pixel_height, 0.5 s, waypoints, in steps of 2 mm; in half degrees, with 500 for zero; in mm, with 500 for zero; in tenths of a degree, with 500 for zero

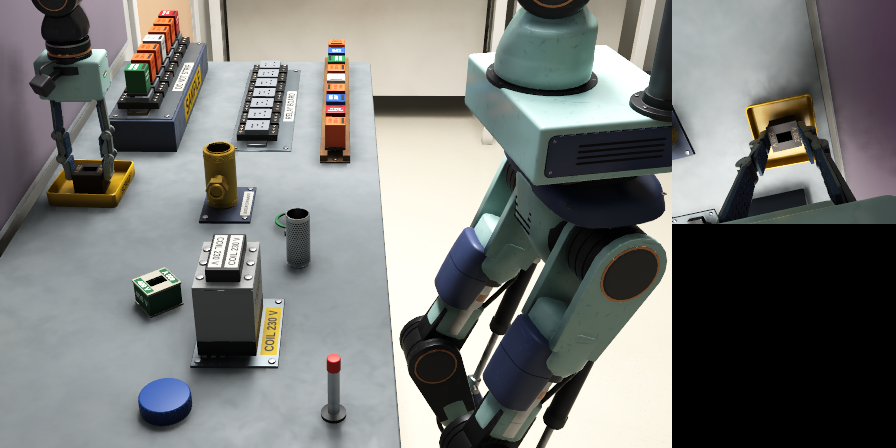R -391 612 1209, 0 100 0, -100 0 0, 47. Base. Camera 1451, 0 51 86, 100 0 0

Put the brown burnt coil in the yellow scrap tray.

R086156426500500500521
